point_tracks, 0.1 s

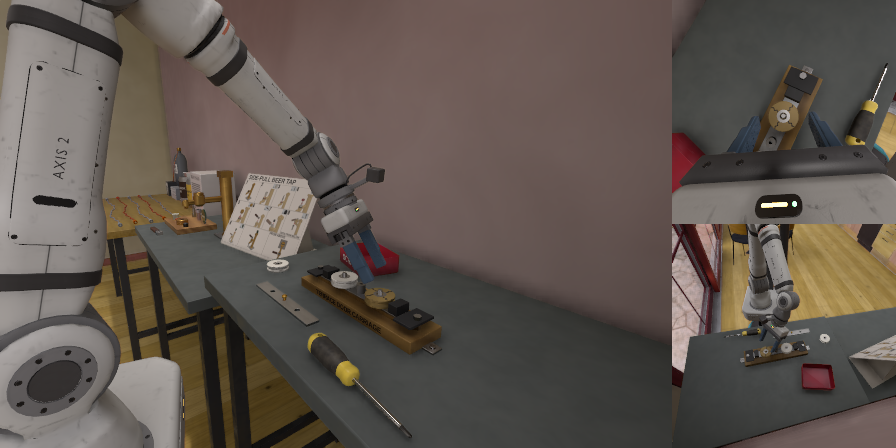R 67 79 598, 46 89 2, -39 22 -90, 70. Camera 1170, 0 -97 -24
0: (341.3, 207.6, 0.596)
1: (378.6, 258.9, 0.639)
2: (364.3, 275.6, 0.558)

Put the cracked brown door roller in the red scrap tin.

0: (347.8, 212.1, 0.592)
1: (384.6, 262.7, 0.637)
2: (373.1, 280.5, 0.555)
